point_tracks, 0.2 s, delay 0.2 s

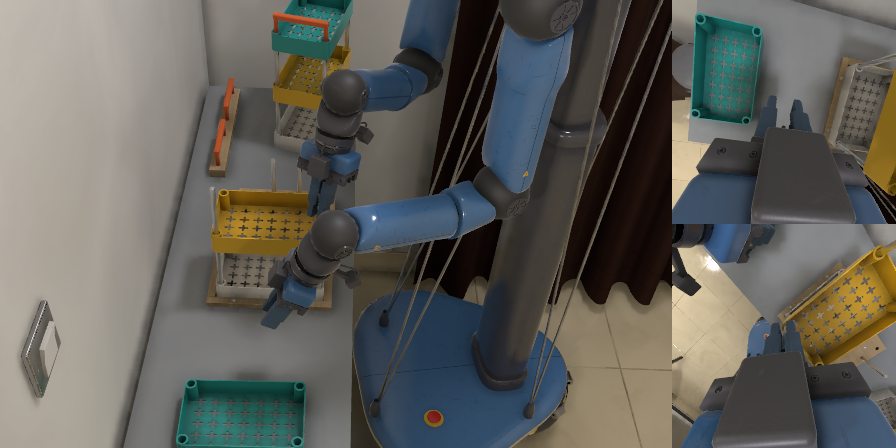R -31 -24 1475, -20 87 45, -85 -38 36, 9. L -111 155 1429, -49 62 61, 1 -70 71, 22. Base. Camera 1264, 3 -72 -70
0: (331.1, 147.8, 1.421)
1: (324.3, 212.6, 1.470)
2: (310.6, 206.4, 1.480)
10: (302.9, 272.2, 1.356)
11: (271.3, 303.7, 1.444)
12: (269.7, 322.7, 1.414)
base: (0.000, 0.000, 0.000)

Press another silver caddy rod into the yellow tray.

0: (332.0, 147.4, 1.423)
1: (322.7, 211.2, 1.473)
2: (313.1, 207.0, 1.480)
10: (303.3, 271.5, 1.356)
11: (271.6, 303.1, 1.444)
12: (270.0, 322.1, 1.414)
